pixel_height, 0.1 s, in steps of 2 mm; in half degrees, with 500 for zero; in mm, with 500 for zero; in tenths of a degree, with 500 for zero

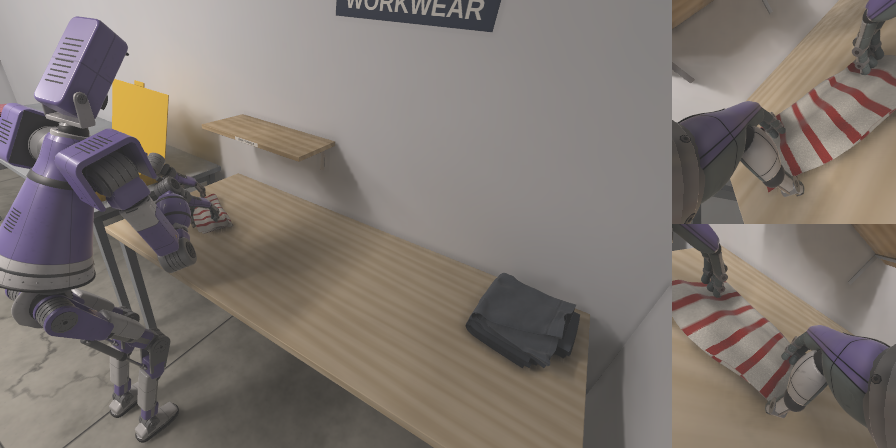R -489 804 1242, 5 100 5, 73 -7 68, 69, tips 15 5 125, 21 89 126, 4 89 125, -12 89 122. L -594 806 1410, 7 100 4, -88 8 -47, 80, tips 15 1 125, 21 -94 126, 4 -94 125, -13 -95 122. Base. Camera 1639, 4 53 85, 100 -7 0

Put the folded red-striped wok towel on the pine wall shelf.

R202222412500500500501t500500500i500500500m500499500r500500500 L192201410500500500501t500500500i500500500m500500500r500500500
